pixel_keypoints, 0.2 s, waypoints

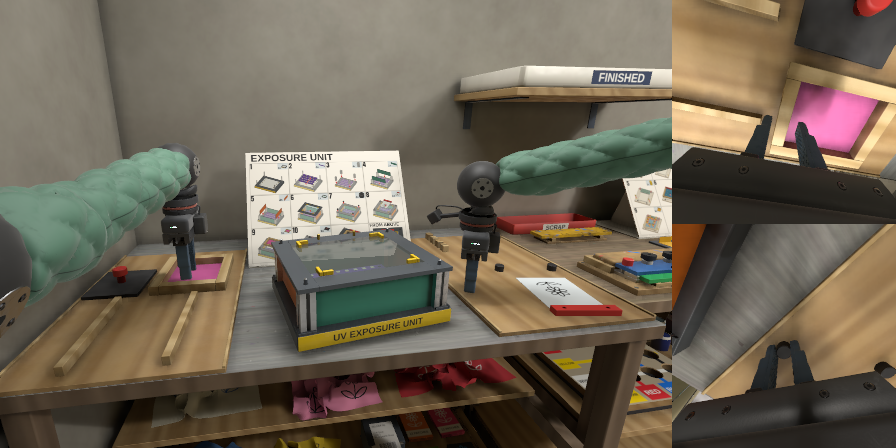R 278 124 758, 0 96 28, 34 -27 90, 19. L -301 92 745, 0 96 29, -17 -28 95, 34. Base. Camera 353, 0 -96 -28

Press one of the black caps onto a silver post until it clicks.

R638502498632587510632582488 L345481500 B500500500
